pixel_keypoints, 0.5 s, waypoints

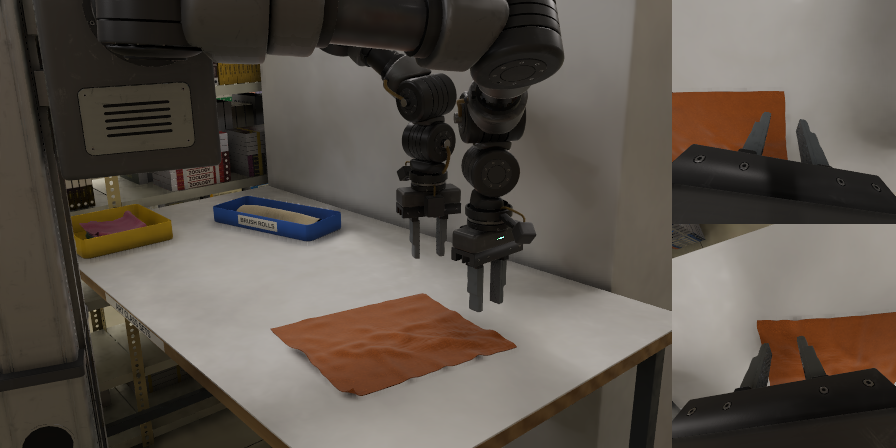R 236 117 1037, 4 96 29, -80 21 -56, 37. L 174 49 1249, 4 96 29, 98 -9 17, 37. Base. Camera 514, -4 -96 -29

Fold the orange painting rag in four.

R602490480610593486594611473 L594436483609531476578530491 B500500500
